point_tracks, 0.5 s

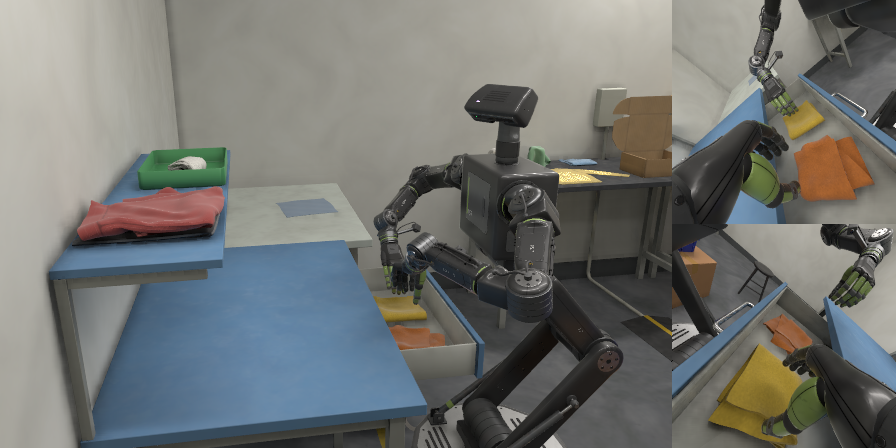R 205 201 1924, 4 98 21, 14 21 -97, 83, tips 15 -1 125, 21 97 125, 4 97 125, -13 98 121, -28 97 106. L 210 189 1604, -1 90 44, 14 44 -89, 46, tips 15 -16 124, 21 -78 125, 4 -77 126, -13 -78 121, -28 -80 110. Base. Camera 1574, -1 -95 -31
0: (396.9, 249.0, 1.899)
1: (393.7, 279.7, 1.974)
2: (401.4, 289.3, 1.874)
3: (0.015, -0.001, 0.125)
4: (0.021, 0.097, 0.125)
5: (0.004, 0.097, 0.125)
6: (-0.013, 0.098, 0.121)
7: (-0.028, 0.097, 0.106)
10: (415.0, 253.8, 1.551)
11: (415.1, 299.0, 1.575)
12: (408.8, 285.8, 1.634)
13: (0.015, -0.016, 0.124)
14: (0.021, -0.078, 0.125)
15: (0.004, -0.077, 0.126)
16: (-0.013, -0.078, 0.121)
17: (-0.028, -0.080, 0.110)
base: (0.000, 0.000, 0.000)

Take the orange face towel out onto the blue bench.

0: (395.5, 240.5, 1.897)
1: (393.0, 273.6, 1.963)
2: (400.6, 280.2, 1.861)
3: (0.015, -0.003, 0.125)
4: (0.021, 0.096, 0.125)
5: (0.004, 0.096, 0.125)
6: (-0.013, 0.097, 0.121)
14: (0.021, -0.077, 0.125)
15: (0.004, -0.078, 0.126)
16: (-0.013, -0.077, 0.121)
17: (-0.028, -0.079, 0.110)
